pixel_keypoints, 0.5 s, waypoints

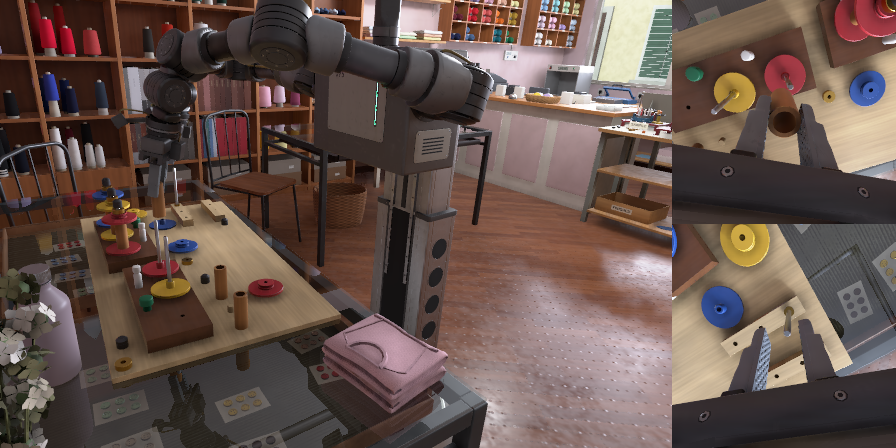R -524 -208 1474, -24 92 31, -20 -36 91, 28. L -386 -76 994, -24 90 35, 0 -36 93, 26. Base. Camera 548, 4 -93 -36

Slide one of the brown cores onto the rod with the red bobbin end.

R341346500 L324392524320469511316473535
